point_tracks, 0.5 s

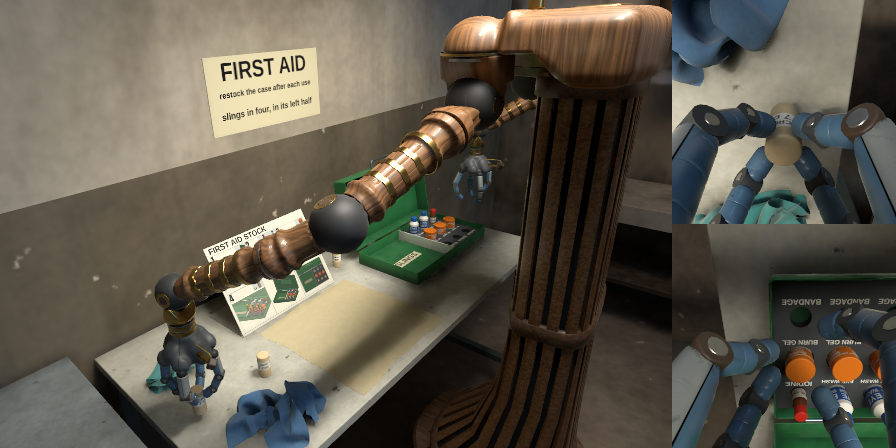R 587 -124 1954, 5 92 40, -100 6 -1, 52, tips 0 -19 179, 52 0 179, 0 52 179, -17 0 179. L -337 405 1104, 5 92 40, 3 40 -92, 28, tips 0 23 178, 23 0 178, 0 -25 178, -24 0 178. Base. Camera 1678, -5 -92 -40
0: (474.2, 166.9, 1.906)
1: (480.6, 193.5, 1.954)
2: (463.9, 194.6, 1.953)
3: (0.000, -0.019, 0.179)
4: (0.052, 0.000, 0.179)
5: (0.000, 0.052, 0.179)
6: (-0.017, 0.000, 0.179)
10: (186.8, 350.6, 1.057)
11: (193.0, 398.0, 1.082)
12: (198.0, 383.5, 1.126)
13: (0.000, 0.023, 0.178)
14: (0.023, 0.000, 0.178)
15: (0.000, -0.025, 0.178)
16: (-0.024, 0.000, 0.178)
base: (0.000, 0.000, 0.000)

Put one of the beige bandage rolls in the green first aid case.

0: (474.2, 166.9, 1.907)
1: (480.7, 193.5, 1.954)
2: (463.9, 194.6, 1.953)
10: (209.2, 316.8, 1.070)
11: (215.5, 362.3, 1.102)
12: (218.3, 353.4, 1.132)
13: (0.000, 0.011, 0.172)
14: (0.006, 0.000, 0.169)
15: (0.000, -0.007, 0.169)
16: (-0.007, 0.000, 0.169)
